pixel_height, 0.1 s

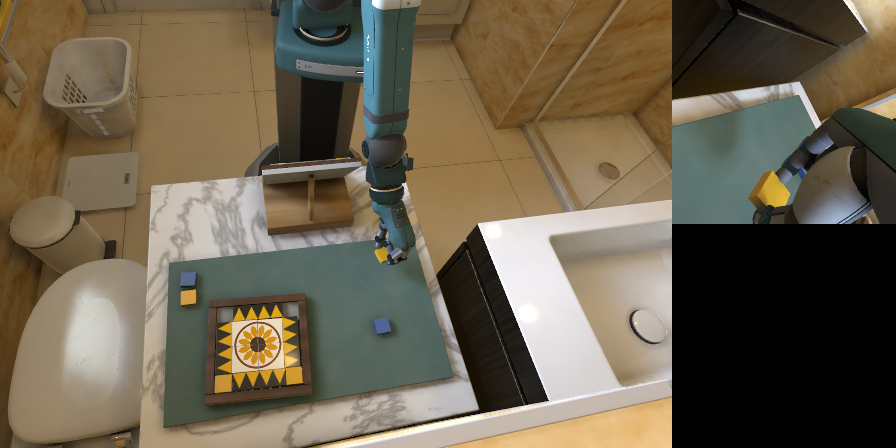R 174 747 360, -16 98 -11, 50 -2 -87, 14, tips 15 26 124, 15 66 126, 7 44 63. Base. Camera 822, 8 87 49, 100 -9 0

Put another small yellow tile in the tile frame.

R365261078500510500486t501510498i501490498m500500500 B500500500
